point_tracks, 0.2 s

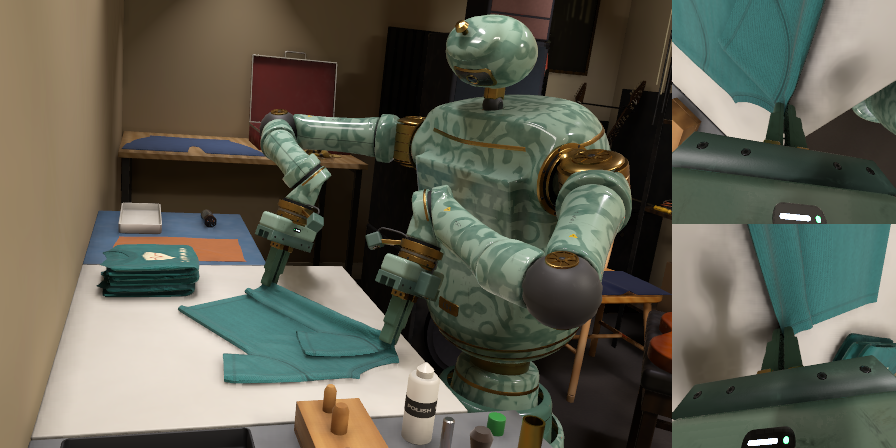R -126 106 1254, -34 94 -1, -64 -24 -73, 4. L 85 176 1041, -35 94 -2, 64 25 73, 4. Base. Camera 443, 9 -97 -24
0: (290.3, 219.5, 1.255)
1: (273.3, 279.8, 1.263)
2: (264.5, 277.7, 1.245)
10: (415.3, 263.1, 1.043)
11: (393.2, 335.2, 1.050)
12: (384.5, 333.3, 1.032)
base: (0.000, 0.000, 0.000)

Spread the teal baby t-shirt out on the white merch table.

0: (293.1, 221.8, 1.260)
1: (275.9, 281.7, 1.268)
2: (268.5, 280.0, 1.254)
10: (417.6, 266.0, 1.050)
11: (395.7, 337.7, 1.055)
12: (388.3, 336.1, 1.040)
